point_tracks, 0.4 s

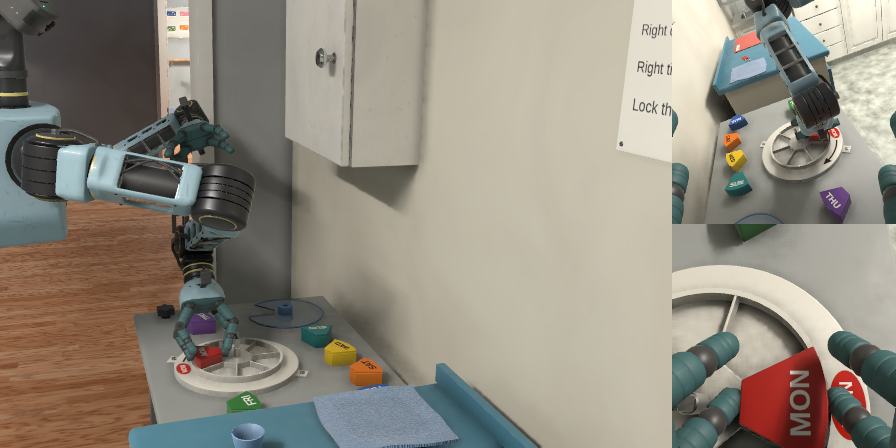R -237 232 1391, 20 89 -40, -94 6 -33, 48, tips 19 -32 131, 19 32 131, -19 32 131, -19 -32 131. L -305 -162 1670, 24 46 -85, -94 33 -9, 112, tips 19 66 131, 19 -66 131, -19 -66 131, -19 66 131. Base. Camera 1490, 3 -97 -26
0: (199.6, 287.7, 1.439)
1: (225.6, 345.5, 1.402)
2: (189.3, 349.6, 1.379)
3: (0.019, -0.032, 0.131)
4: (0.019, 0.032, 0.131)
5: (-0.019, 0.032, 0.131)
6: (-0.019, -0.032, 0.131)
10: (194.0, 131.1, 1.772)
11: (169.8, 159.9, 1.664)
12: (226.3, 141.2, 1.676)
13: (0.019, 0.066, 0.131)
14: (0.019, -0.066, 0.131)
15: (-0.019, -0.066, 0.131)
16: (-0.019, 0.066, 0.131)
base: (0.000, 0.000, 0.000)

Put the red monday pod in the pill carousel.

0: (199.5, 288.3, 1.439)
1: (228.3, 345.8, 1.404)
2: (186.5, 350.6, 1.378)
3: (0.019, -0.037, 0.131)
4: (0.019, 0.038, 0.131)
5: (-0.019, 0.034, 0.131)
6: (-0.019, -0.033, 0.130)
10: (194.0, 131.1, 1.772)
11: (169.9, 159.9, 1.664)
12: (226.4, 141.2, 1.676)
